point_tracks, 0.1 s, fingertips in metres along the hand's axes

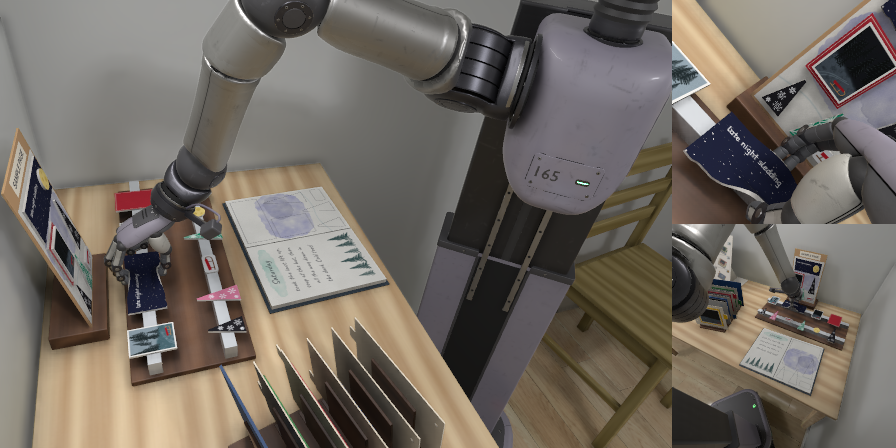R -295 75 789, -11 79 60, -93 13 -34, 40, tips 13 14 104, 19 67 105, 5 66 105, -9 36 47. Base. Camera 623, 11 -79 -61
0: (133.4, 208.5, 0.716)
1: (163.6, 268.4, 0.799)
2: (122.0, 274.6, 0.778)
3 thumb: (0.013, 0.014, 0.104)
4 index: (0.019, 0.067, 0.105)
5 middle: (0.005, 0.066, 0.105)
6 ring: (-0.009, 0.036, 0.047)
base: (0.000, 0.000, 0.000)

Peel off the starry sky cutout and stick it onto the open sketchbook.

0: (131.3, 202.0, 0.710)
1: (159.6, 263.5, 0.791)
2: (122.8, 268.9, 0.773)
3 thumb: (0.014, 0.017, 0.104)
4 index: (0.019, 0.064, 0.105)
5 middle: (0.005, 0.062, 0.105)
